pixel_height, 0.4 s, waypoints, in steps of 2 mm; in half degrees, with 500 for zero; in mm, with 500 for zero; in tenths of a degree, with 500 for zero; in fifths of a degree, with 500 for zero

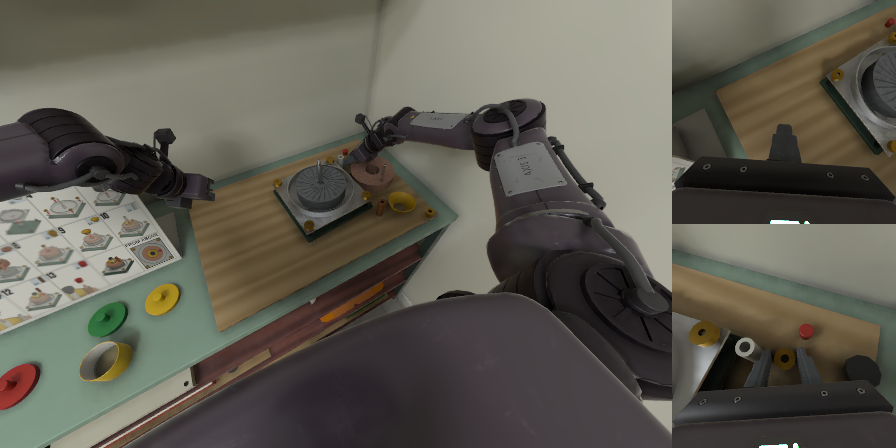R 49 551 691, -54 76 35, 55 0 83, 36. L -320 421 383, 4 87 50, 100 0 -8, 0. Base. Head -25 54. Camera 1438, 0 82 58, 100 0 0

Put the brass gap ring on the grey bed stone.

R348158443500500500464 L208195508 B500500500
